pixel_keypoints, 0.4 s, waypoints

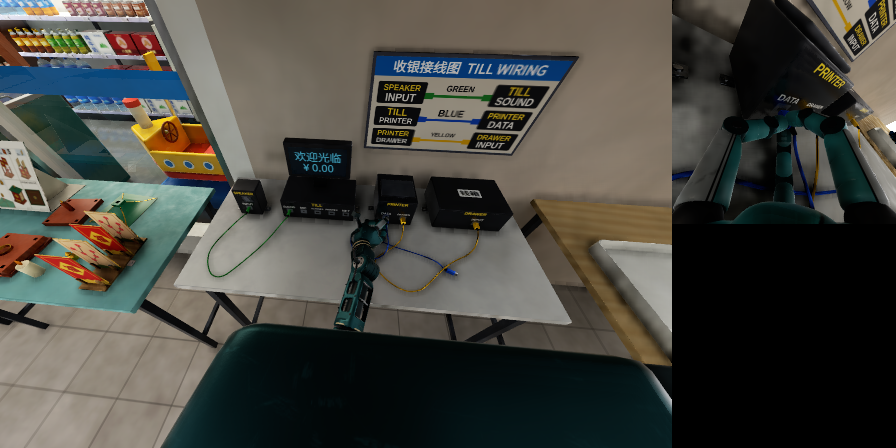R 174 -7 826, 63 -47 62, 78 39 -49, 1, tips 0 -3 146, 9 5 150, -10 6 150. Base. Head -85 50. Camera 1488, 0 -65 -76

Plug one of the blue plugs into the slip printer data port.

R528518512541493516549497510t500508495i476487483m524487483 B500500500 E500500
